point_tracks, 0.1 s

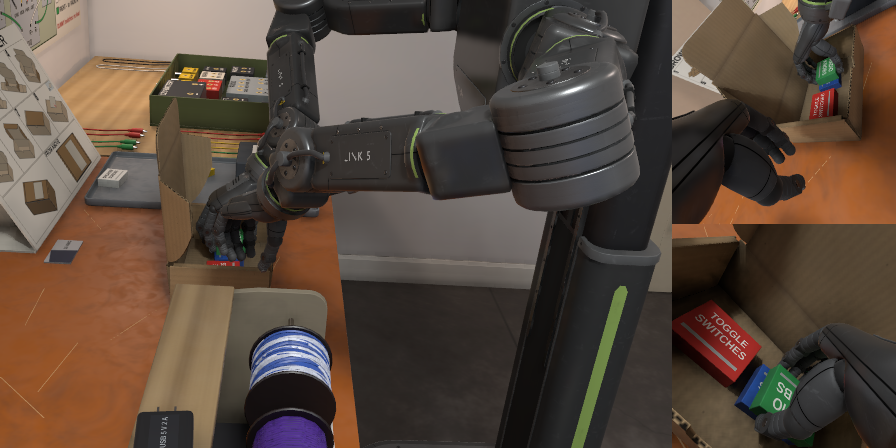R -168 31 1158, -9 90 42, -98 0 -20, 42, tips 12 9 105, 17 63 106, 3 64 105, -11 63 102, -23 61 92. L -100 41 923, -14 87 48, 67 44 -60, 20, tips 12 -23 104, 18 -55 105, 3 -56 105, -11 -56 102, -23 -58 91. Base. Camera 563, 9 -90 -42
0: (229.5, 171.7, 1.108)
1: (247.3, 243.0, 1.165)
2: (207.5, 243.2, 1.152)
3: (0.012, 0.009, 0.105)
4: (0.017, 0.063, 0.106)
5: (0.003, 0.064, 0.105)
6: (-0.011, 0.063, 0.102)
7: (-0.023, 0.061, 0.092)
10: (263.9, 168.8, 0.866)
11: (264.3, 263.2, 0.912)
12: (245.2, 248.4, 0.935)
13: (0.012, -0.023, 0.104)
14: (0.018, -0.055, 0.105)
15: (0.003, -0.056, 0.105)
16: (-0.011, -0.056, 0.102)
17: (-0.023, -0.058, 0.091)
base: (0.000, 0.000, 0.000)

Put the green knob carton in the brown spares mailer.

0: (229.5, 171.6, 1.108)
1: (248.1, 243.0, 1.165)
2: (206.8, 243.2, 1.152)
3: (0.012, 0.008, 0.105)
4: (0.017, 0.065, 0.106)
5: (0.003, 0.066, 0.105)
6: (-0.011, 0.065, 0.102)
7: (-0.023, 0.063, 0.092)
10: (263.8, 168.9, 0.866)
11: (264.4, 263.5, 0.911)
12: (245.0, 248.4, 0.935)
13: (0.012, -0.024, 0.104)
14: (0.018, -0.056, 0.105)
17: (-0.023, -0.057, 0.091)
